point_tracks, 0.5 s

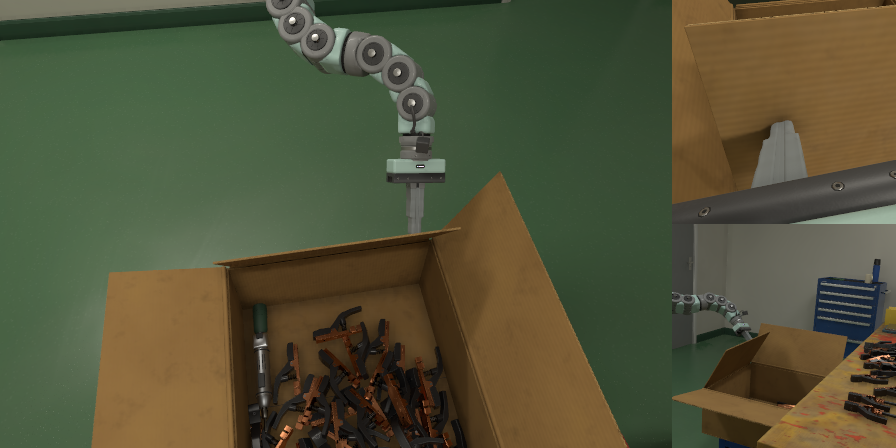R 163 10 1058, 0 99 14, -97 3 -22, 0. Base. Camera 1586, 0 -57 -82
0: (414.7, 169.7, 1.041)
1: (418.0, 227.5, 1.060)
2: (409.0, 227.8, 1.056)
base: (0.000, 0.000, 0.000)

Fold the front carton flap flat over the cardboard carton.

0: (411.7, 218.1, 1.074)
1: (414.7, 273.6, 1.090)
2: (405.8, 274.0, 1.085)
